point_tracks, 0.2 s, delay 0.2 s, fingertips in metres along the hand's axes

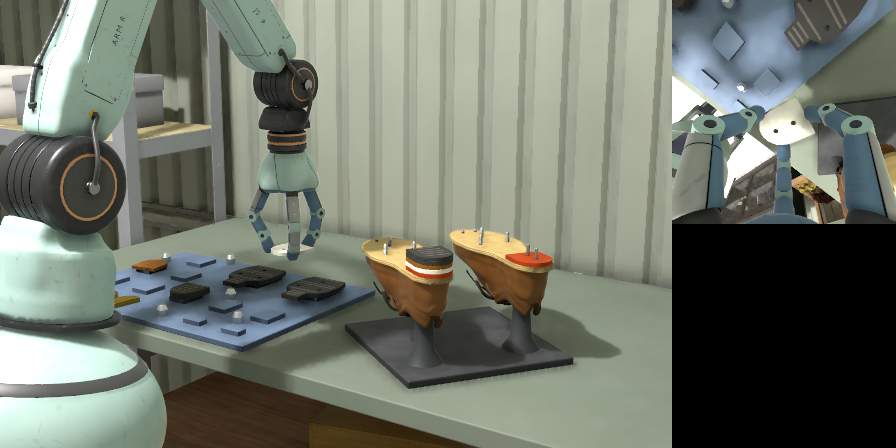R -73 33 1536, 1 97 24, 95 7 -31, 51, tips 0 -33 147, 29 17 146, -30 17 146. Base. Camera 1295, -1 -97 -23
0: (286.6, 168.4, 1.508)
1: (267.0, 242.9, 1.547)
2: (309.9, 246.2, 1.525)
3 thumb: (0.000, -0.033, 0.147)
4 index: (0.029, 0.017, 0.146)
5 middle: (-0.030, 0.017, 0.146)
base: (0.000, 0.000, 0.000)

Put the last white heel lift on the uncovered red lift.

0: (325.1, 131.3, 1.470)
1: (307.6, 209.9, 1.500)
2: (344.7, 210.2, 1.495)
3 thumb: (0.000, -0.023, 0.144)
4 index: (0.016, 0.010, 0.142)
5 middle: (-0.017, 0.010, 0.142)
